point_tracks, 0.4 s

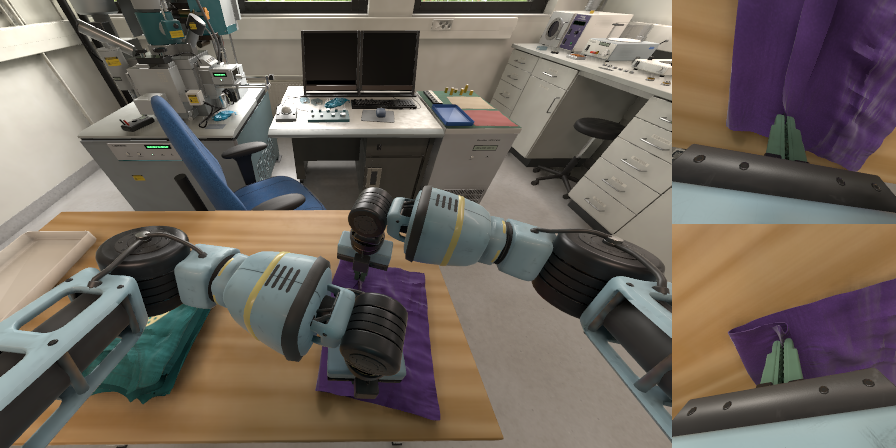R 60 125 584, -2 70 71, 96 22 -18, 3. L 41 277 432, -3 71 71, 100 4 0, 2. Base. Head 0 45. Camera 516, 0 -71 -70
0: (364.8, 242.4, 0.498)
1: (354.7, 272.7, 0.586)
2: (364.0, 275.1, 0.582)
10: (365.2, 354.7, 0.347)
11: (363.5, 375.9, 0.432)
12: (351.4, 375.4, 0.432)
base: (0.000, 0.000, 0.000)
head: (0.001, 0.782)

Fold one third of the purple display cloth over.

0: (380.9, 241.8, 0.484)
1: (359.7, 269.8, 0.572)
2: (369.2, 273.4, 0.571)
10: (387.8, 352.9, 0.338)
11: (369.4, 374.5, 0.422)
12: (357.1, 373.4, 0.420)
